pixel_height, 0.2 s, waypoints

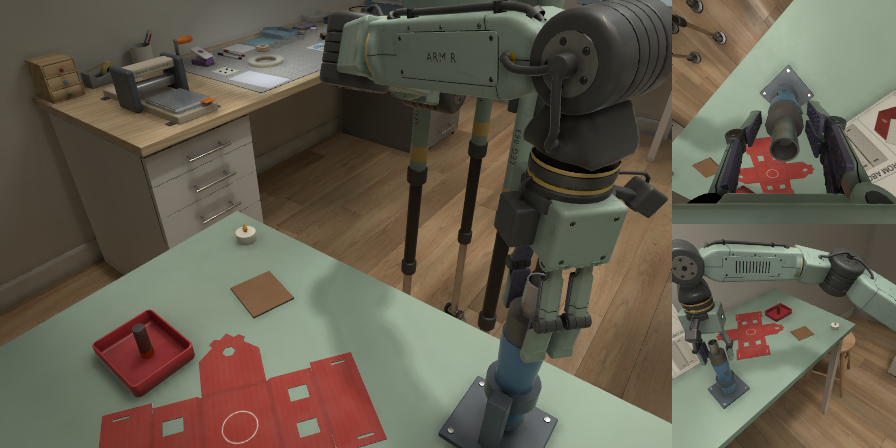R 177 343 334, 0 100 0, 13 0 -99, 57. Base. Camera 516, -2 57 82, 100 3 0

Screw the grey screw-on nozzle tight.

R530315174500500500503 B500500500
